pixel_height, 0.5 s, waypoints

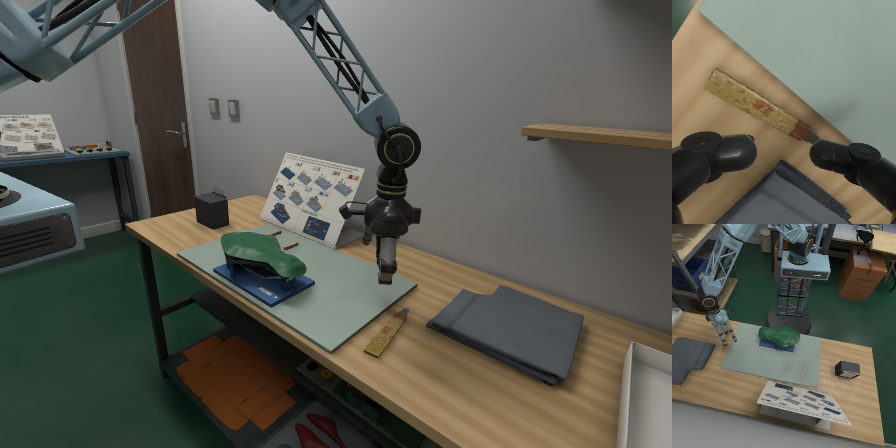R 117 367 676, -1 100 3, 4 -3 100, 38, tips 0 -32 158, 30 125 157, 0 29 160, -30 124 158. Base. Camera 514, 1 36 93, 100 -4 0

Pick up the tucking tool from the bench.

R388294100504435500501t500500500i500500500m500500500r500502499 B500500500
